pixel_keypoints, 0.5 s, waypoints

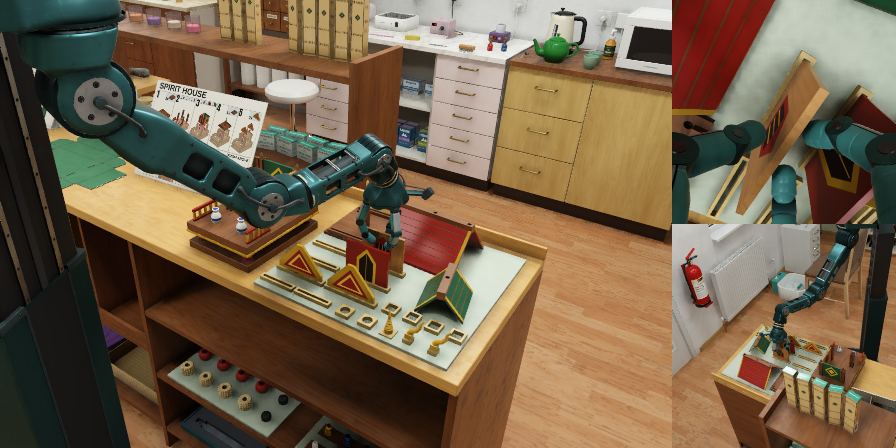R 107 33 1315, -2 87 50, -57 40 -72, 31, tips 0 -24 152, 21 12 152, -21 12 152. Base. Camera 1627, 2 -87 -50

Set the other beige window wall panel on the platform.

R549450500550514497541525503t500506500i495497500m504498500 B500500500
